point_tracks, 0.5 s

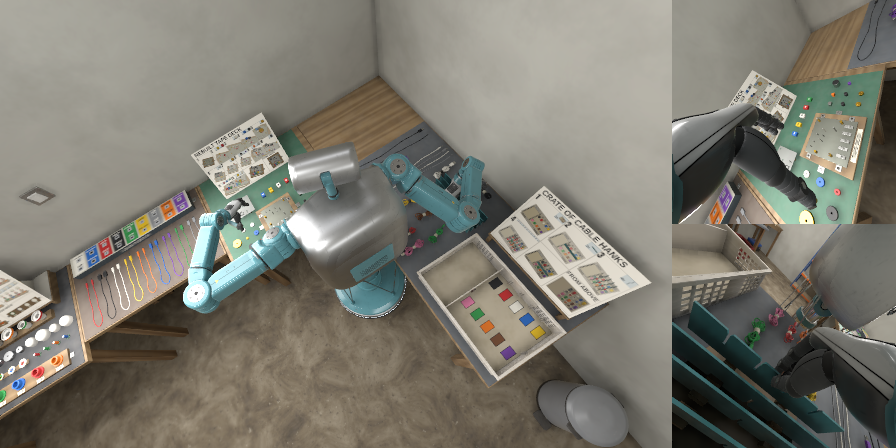R 512 -92 1441, 15 40 90, -84 53 -10, 0, tips 15 40 124, 21 53 125, 4 53 125. L -403 -33 1366, 17 37 91, -4 93 -37, 96, tips 15 12 123, 21 -106 124, 4 -106 125. Base. Camera 1450, -17 -37 -91
0: (450.6, 190.2, 1.332)
1: (447.6, 202.0, 1.442)
2: (444.1, 204.3, 1.440)
3: (0.015, 0.040, 0.124)
4: (0.021, 0.053, 0.125)
5: (0.004, 0.053, 0.125)
10: (229.7, 203.7, 1.256)
11: (240.9, 227.8, 1.345)
12: (244.9, 203.4, 1.387)
13: (0.015, 0.012, 0.123)
14: (0.021, -0.106, 0.124)
15: (0.004, -0.106, 0.125)
base: (0.000, 0.000, 0.000)

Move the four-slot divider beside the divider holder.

0: (450.3, 190.6, 1.339)
1: (447.3, 202.5, 1.448)
2: (443.9, 204.8, 1.446)
3: (0.017, 0.055, 0.118)
4: (0.020, 0.043, 0.121)
5: (0.005, 0.047, 0.123)
10: (229.7, 203.7, 1.256)
11: (240.8, 227.8, 1.345)
12: (244.9, 203.4, 1.387)
